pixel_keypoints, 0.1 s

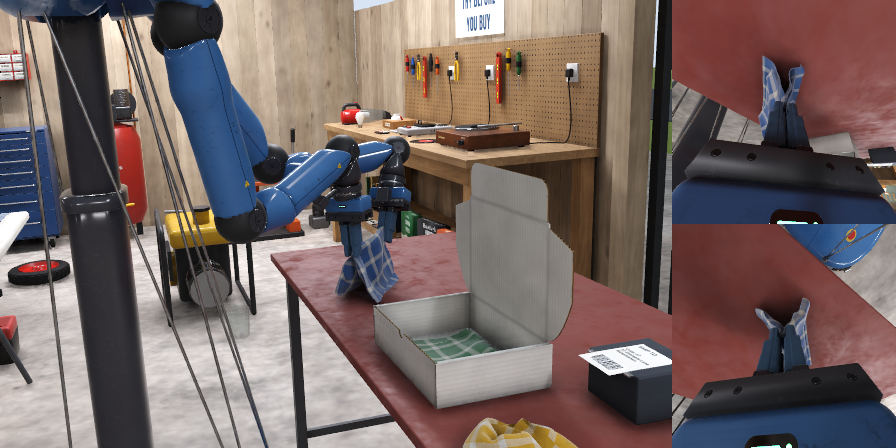R 38 59 1583, 11 97 23, -86 -2 51, 9. L 120 33 1727, -13 97 -21, 88 1 -48, 6. Base. Camera 527, -5 -97 -22

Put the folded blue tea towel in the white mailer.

R510459501520537501511537499 L553446499552517500545516498 B500500500
